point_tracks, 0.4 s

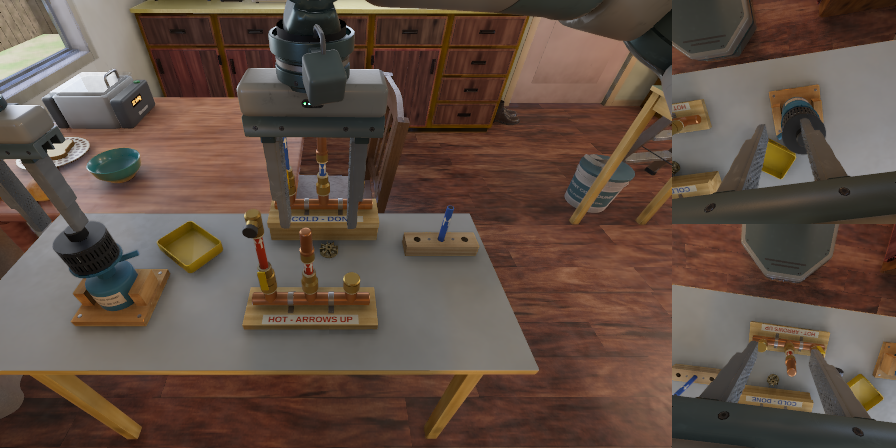R -21 -11 407, -1 72 69, -100 -1 0, 70. L -409 -5 487, 0 73 68, -100 0 0, 45. Base. Head 0 43. Camera 589, 0 -73 -68
0: (314.2, 123.4, 0.324)
1: (354.1, 214.7, 0.407)
2: (281.1, 214.1, 0.406)
10: (0.8, 147.3, 0.405)
11: (35.2, 219.5, 0.487)
12: (79.5, 219.4, 0.487)
base: (0.000, 0.000, 0.000)
head: (-0.002, 0.751)

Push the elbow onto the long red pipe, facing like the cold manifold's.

0: (338.6, 135.6, 0.315)
1: (375.0, 226.7, 0.397)
2: (300.2, 226.4, 0.397)
10: (1.0, 147.4, 0.405)
11: (35.3, 219.6, 0.487)
12: (79.5, 219.5, 0.487)
